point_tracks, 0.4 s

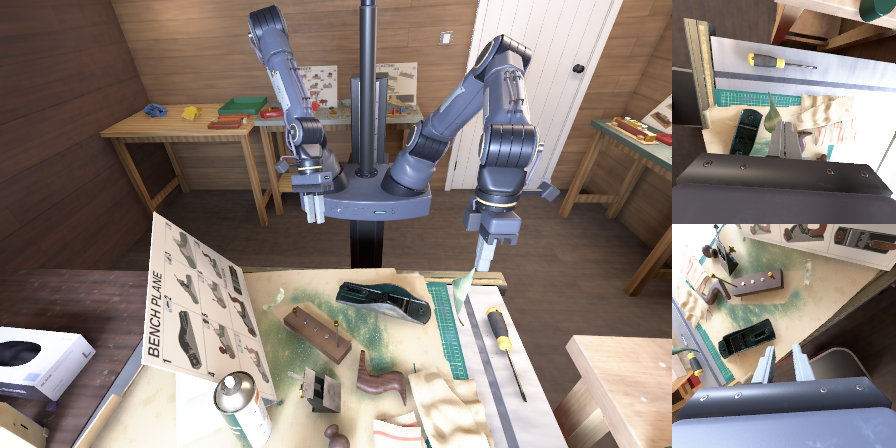R -54 -16 830, 10 98 19, -74 -6 67, 24. L 280 76 592, 3 89 45, -8 45 -89, 0. Base. Camera 670, -5 -80 -59
0: (309.8, 172.1, 0.807)
1: (320.7, 217.6, 0.815)
2: (309.2, 216.8, 0.845)
10: (493.5, 204.8, 0.539)
11: (483.1, 265.4, 0.584)
12: (479.5, 259.6, 0.601)
base: (0.000, 0.000, 0.000)

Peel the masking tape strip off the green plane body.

0: (309.9, 172.2, 0.806)
1: (320.8, 217.7, 0.815)
2: (309.2, 216.9, 0.845)
10: (509.1, 225.3, 0.524)
11: (497.5, 286.3, 0.568)
12: (493.0, 279.1, 0.587)
